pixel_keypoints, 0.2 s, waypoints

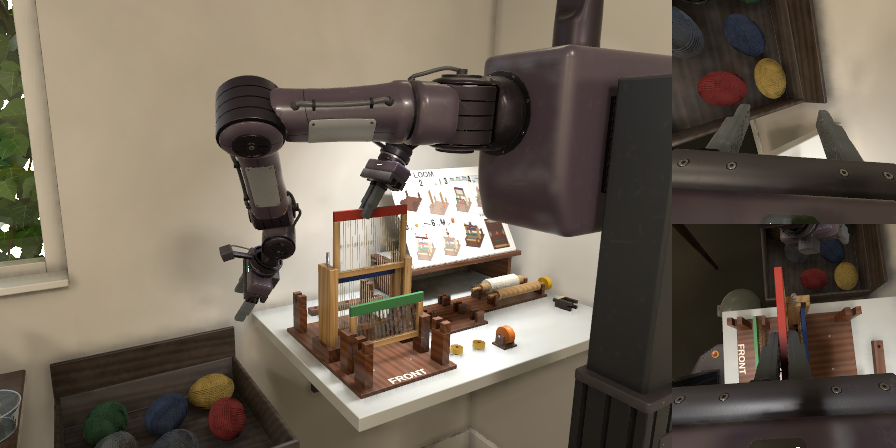R 63 -26 1075, -47 88 -8, -49 -18 85, 7. L -214 174 1096, -48 69 54, -15 -67 73, 70. Base. Camera 537, 0 -98 -21

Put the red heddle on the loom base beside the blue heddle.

R553444511530516514525513509 L425562501404592500405638500 B500500500
